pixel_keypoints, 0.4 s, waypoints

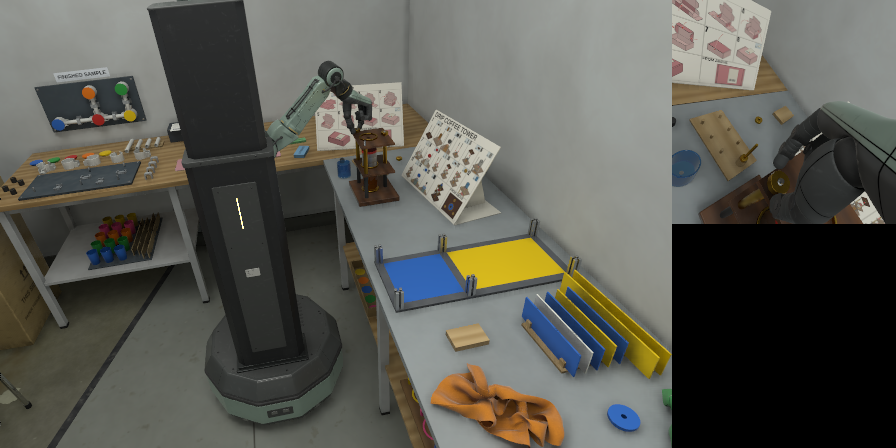R 79 -369 1712, 7 84 54, 76 -40 52, 16, tips 12 32 148, 28 79 150, 8 54 84, -14 51 75. Base. Camera 885, -7 -84 -54

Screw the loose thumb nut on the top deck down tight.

R518309500517356502522353498t507500500i492501500m500499505r500498504 B500500500
